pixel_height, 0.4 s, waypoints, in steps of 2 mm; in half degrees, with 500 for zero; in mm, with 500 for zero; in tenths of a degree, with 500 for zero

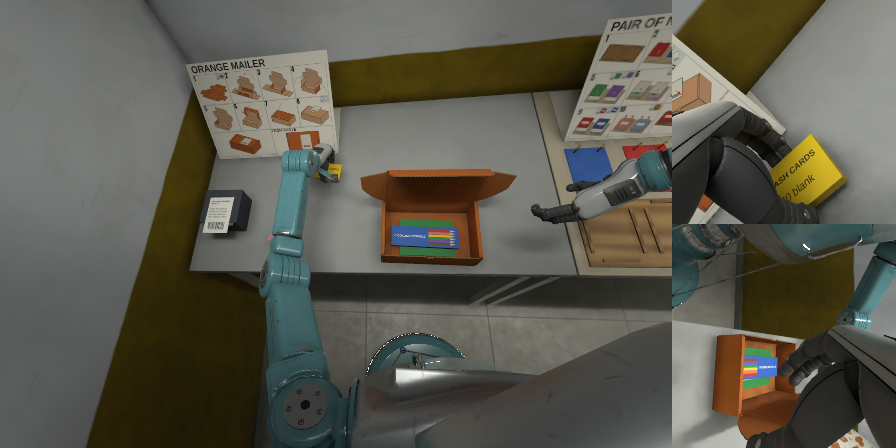R 357 602 276, -23 85 48, -83 9 -56, 66, tips 15 7 124, 21 87 125, 4 87 125. L -147 798 519, 0 100 2, -22 2 -98, 50, tips 15 -12 125, 21 -77 125, 4 -77 125. Base. Camera 1648, -14 91 38, 99 15 0

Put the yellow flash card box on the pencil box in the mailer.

R556199523t500500500i500500500m500500500 L323194460500494500485t501487499i500508499m500505499 B500500500
